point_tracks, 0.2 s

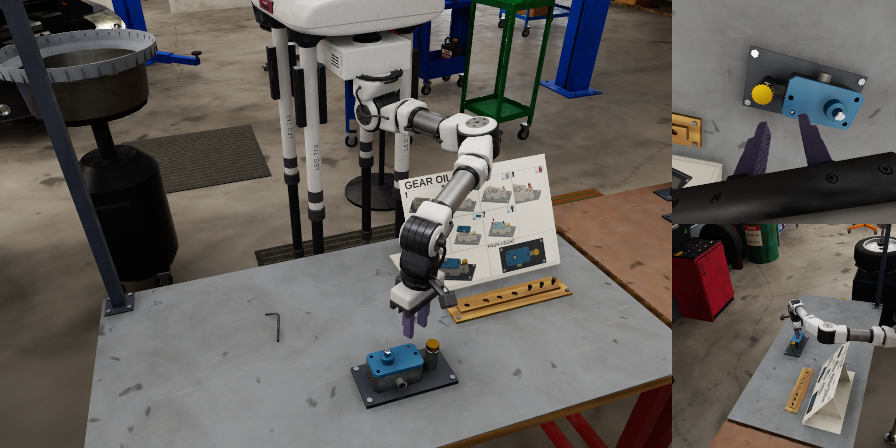R 162 208 1033, 4 83 55, -72 41 -56, 34. Base. Camera 872, -3 -83 -55
0: (417.4, 279.8, 0.967)
1: (422.5, 318.3, 1.048)
2: (405.9, 332.0, 1.018)
base: (0.000, 0.000, 0.000)

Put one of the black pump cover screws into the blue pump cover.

0: (439.9, 269.7, 0.997)
1: (438.3, 305.9, 1.084)
2: (432.6, 322.8, 1.044)
